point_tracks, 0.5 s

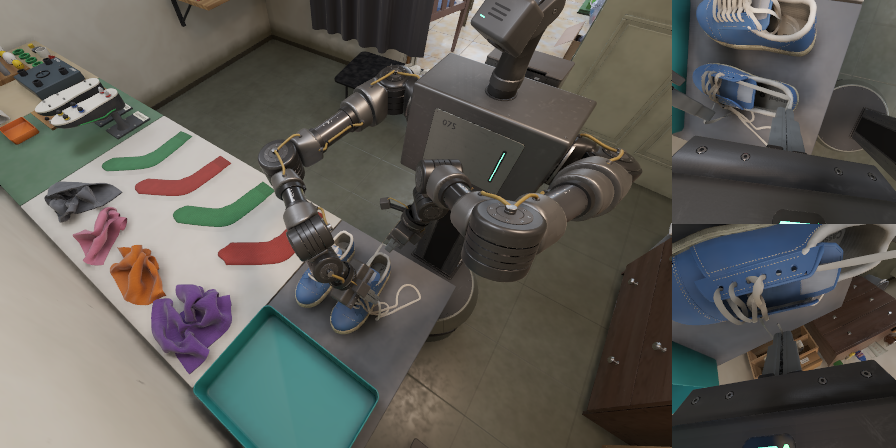R 100 199 839, 62 54 58, 54 -82 18, 1. L 155 65 892, -32 58 75, 57 -52 64, 0. Base. Camera 920, -4 -56 -83
0: (345.6, 278.0, 0.770)
1: (370.3, 300.9, 0.837)
2: (374.5, 294.0, 0.841)
10: (410.3, 221.4, 0.802)
11: (390.9, 243.9, 0.899)
12: (387.7, 247.8, 0.886)
base: (0.000, 0.000, 0.000)

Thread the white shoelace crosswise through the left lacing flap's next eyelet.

0: (343.9, 277.1, 0.777)
1: (369.7, 300.0, 0.841)
2: (373.8, 293.7, 0.844)
10: (410.3, 221.5, 0.802)
11: (390.9, 243.9, 0.899)
12: (387.6, 247.9, 0.886)
